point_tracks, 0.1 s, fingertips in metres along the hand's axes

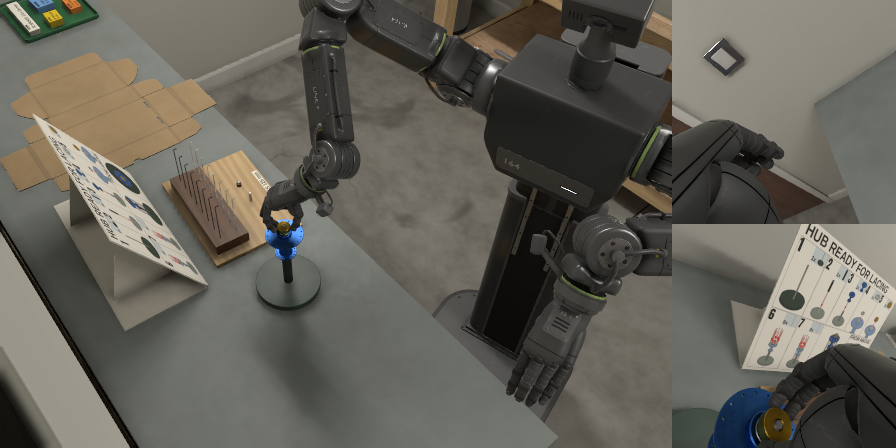R -101 4 1260, -1 65 76, -99 -9 7, 22, tips 11 22 105, 20 57 105, 5 56 105, -8 35 49, -18 34 44. L 269 194 900, 0 65 76, 60 -61 52, 81, tips 13 10 103, 18 -89 104, 3 -90 105, -11 -90 102, -24 -88 86. Base. Camera 1155, 0 -65 -76
0: (279.1, 181.8, 1.169)
1: (293.4, 226.1, 1.259)
2: (271.9, 224.1, 1.262)
3 thumb: (0.011, 0.022, 0.105)
4 index: (0.020, 0.057, 0.105)
5 middle: (0.005, 0.056, 0.105)
6 ring: (-0.008, 0.035, 0.049)
7 little: (-0.018, 0.034, 0.044)
10: (551.9, 316.7, 0.808)
11: (545.2, 338.0, 0.926)
12: (513.3, 390.7, 0.873)
13 thumb: (0.013, 0.010, 0.103)
14 index: (0.018, -0.089, 0.104)
15 middle: (0.003, -0.090, 0.105)
16 ring: (-0.011, -0.090, 0.102)
17 little: (-0.024, -0.088, 0.086)
base: (0.000, 0.000, 0.000)

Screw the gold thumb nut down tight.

0: (279.0, 181.6, 1.169)
1: (294.2, 221.4, 1.266)
2: (271.2, 228.5, 1.254)
3 thumb: (0.011, 0.019, 0.105)
4 index: (0.020, 0.059, 0.106)
5 middle: (0.005, 0.059, 0.105)
6 ring: (-0.008, 0.034, 0.049)
10: (551.7, 316.1, 0.809)
11: (545.0, 337.4, 0.926)
12: (513.1, 390.0, 0.874)
